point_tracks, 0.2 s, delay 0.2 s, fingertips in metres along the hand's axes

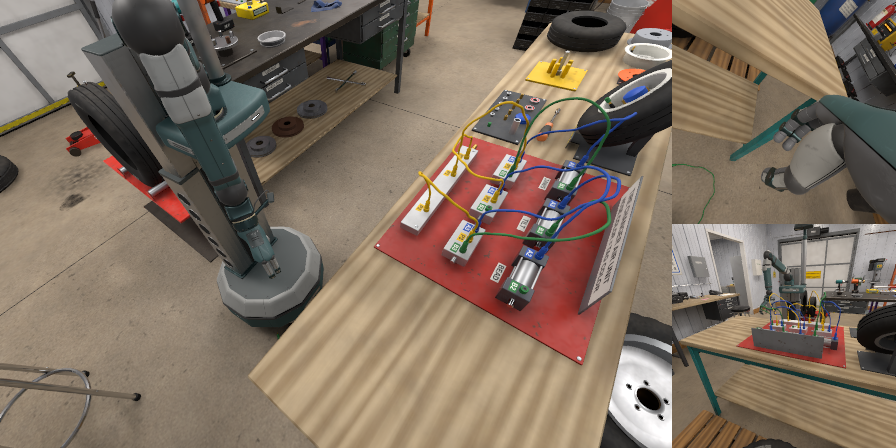R -184 114 854, 6 58 81, 42 72 -55, 35, tips 15 22 124, 24 72 125, 7 72 125. Base. Camera 1570, -8 -62 -78
0: (259.0, 240.4, 0.757)
1: (267.3, 255.6, 0.869)
2: (273.2, 270.9, 0.839)
3 thumb: (0.015, 0.022, 0.124)
4 index: (0.024, 0.072, 0.125)
5 middle: (0.007, 0.072, 0.125)
base: (0.000, 0.000, 0.000)

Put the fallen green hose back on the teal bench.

0: (262.1, 246.8, 0.780)
1: (269.9, 260.9, 0.892)
2: (275.7, 275.9, 0.862)
